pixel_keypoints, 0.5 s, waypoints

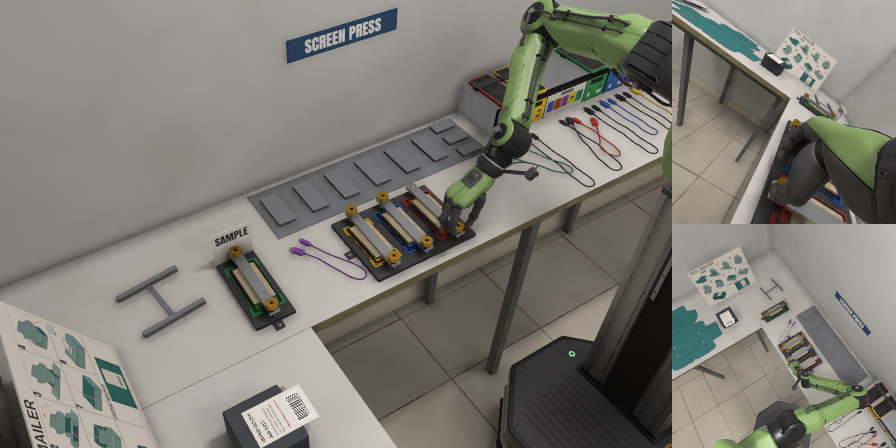R 281 3 1507, -6 74 67, -86 30 -41, 34, tips 15 22 124, 24 71 125, 6 71 125, -10 40 66. Base. Camera 1128, -1 -71 -70

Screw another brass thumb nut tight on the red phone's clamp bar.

R631439501629485508614500510t500500500i500500500r500500500
